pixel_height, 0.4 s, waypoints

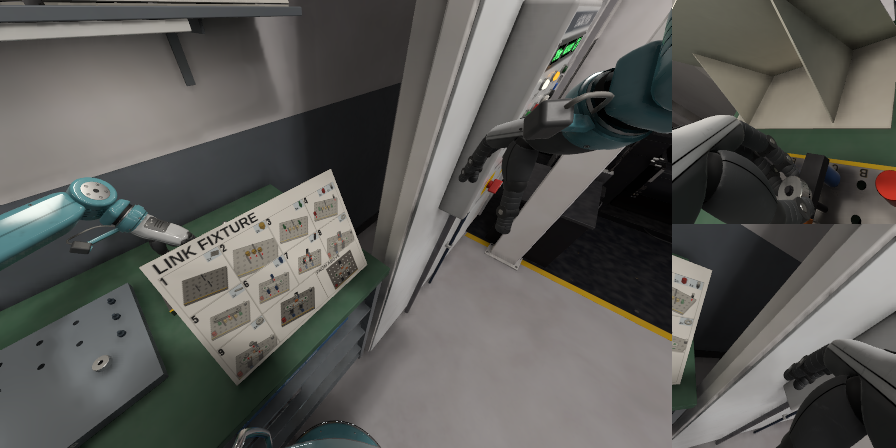R 218 200 266, 0 100 0, 3 0 100, 96, tips 15 -12 123, 21 106 124, 4 106 125. L -386 470 355, 0 100 0, -99 0 -12, 17, tips 21 -31 123, 24 -65 125, 5 -62 124. Base. Camera 557, 0 69 72, 100 0 0

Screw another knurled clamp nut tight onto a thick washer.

R483196357t500500500 L187259088501591500483t494470487i498517494m500512494 B500500500
